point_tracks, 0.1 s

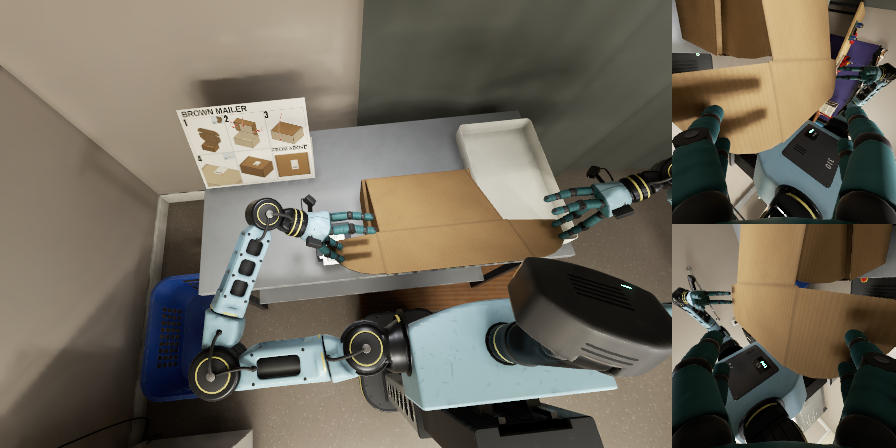R 531 -16 748, -80 41 44, 60 44 67, 112, tips 19 -66 131, 19 66 131, -19 66 131, -19 -67 131. L 41 35 742, 86 25 45, 51 -55 -66, 112, tips 19 66 131, 19 -66 132, -19 -66 131, -19 66 132. Base. Camera 1060, -3 -37 -93
0: (616.7, 193.6, 0.696)
1: (553.5, 203.2, 0.704)
2: (560.0, 228.2, 0.792)
3: (0.019, -0.066, 0.131)
4: (0.019, 0.066, 0.131)
5: (-0.019, 0.066, 0.131)
6: (-0.019, -0.067, 0.131)
10: (306.8, 225.4, 0.688)
11: (368.2, 222.3, 0.699)
12: (337.9, 251.4, 0.786)
13: (0.019, 0.066, 0.131)
14: (0.019, -0.066, 0.132)
15: (-0.019, -0.066, 0.131)
16: (-0.019, 0.066, 0.132)
base: (0.000, 0.000, 0.000)

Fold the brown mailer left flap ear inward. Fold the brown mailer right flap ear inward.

0: (606.4, 210.3, 0.729)
1: (546.1, 219.4, 0.737)
2: (553.4, 241.7, 0.826)
4: (0.019, 0.067, 0.131)
6: (-0.019, -0.066, 0.131)
10: (308.7, 241.1, 0.721)
11: (367.2, 238.1, 0.732)
12: (338.1, 264.3, 0.819)
14: (0.019, -0.066, 0.131)
16: (-0.019, 0.066, 0.131)
